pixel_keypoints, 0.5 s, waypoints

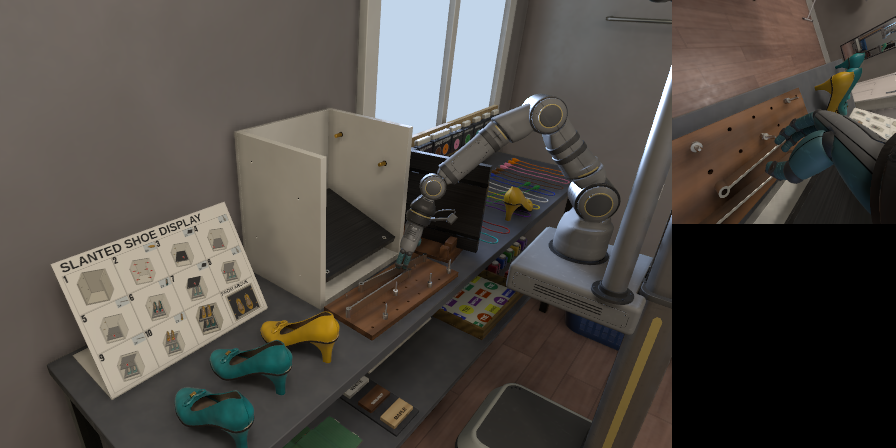R 187 100 1282, -9 67 74, -51 61 -61, 24, tips 12 21 104, 20 58 105, 5 58 105. Base. Camera 773, 2 -89 -45

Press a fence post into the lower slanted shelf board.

R578508502572543503564562500t500500500m500500500 B500498500
